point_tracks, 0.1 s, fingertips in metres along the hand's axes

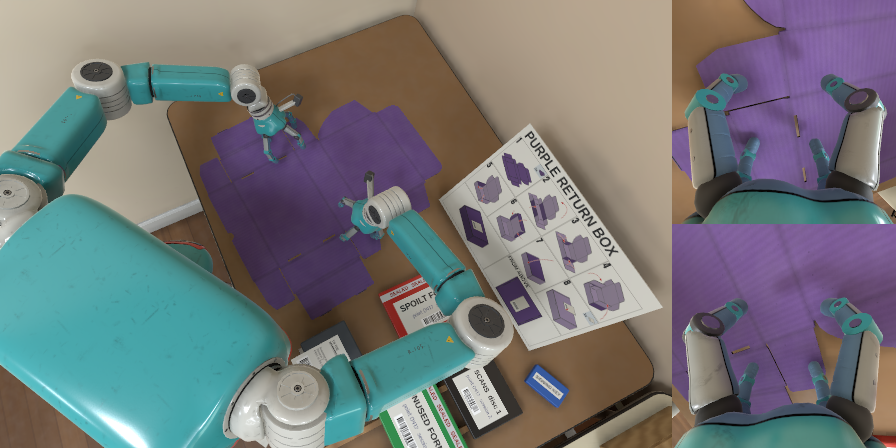R 55 -10 1045, -24 11 96, 73 68 10, 98, tips 0 -56 123, 57 0 123, 0 55 124, -57 0 123. L -138 -220 1119, 31 43 85, 86 25 -44, 98, tips 0 57 123, 57 0 123, 0 -54 124, -57 0 123. Base. Camera 1018, -1 -33 -94
0: (372.7, 212.6, 0.930)
1: (340.0, 203.0, 1.039)
2: (373.7, 234.9, 1.051)
3 thumb: (0.000, -0.056, 0.123)
4 index: (0.057, 0.000, 0.123)
5 middle: (0.000, 0.055, 0.124)
6 ring: (-0.057, 0.000, 0.123)
10: (263.4, 111.7, 1.018)
11: (301.9, 144.7, 1.093)
12: (266.3, 137.7, 1.145)
13 thumb: (0.000, 0.057, 0.123)
14 index: (0.057, 0.000, 0.123)
15 middle: (0.000, -0.054, 0.124)
16 ring: (-0.057, 0.000, 0.123)
base: (0.000, 0.000, 0.000)

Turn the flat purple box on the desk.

0: (379.9, 204.8, 0.939)
1: (345.9, 195.2, 1.047)
2: (380.3, 228.0, 1.061)
4 index: (0.057, 0.000, 0.124)
5 middle: (0.000, 0.058, 0.124)
6 ring: (-0.057, 0.000, 0.124)
10: (262.1, 112.4, 1.022)
11: (301.2, 145.4, 1.096)
12: (264.7, 138.4, 1.151)
13 thumb: (0.000, 0.057, 0.124)
14 index: (0.057, 0.000, 0.124)
15 middle: (0.000, -0.058, 0.123)
16 ring: (-0.057, 0.000, 0.124)
base: (0.000, 0.000, -0.001)
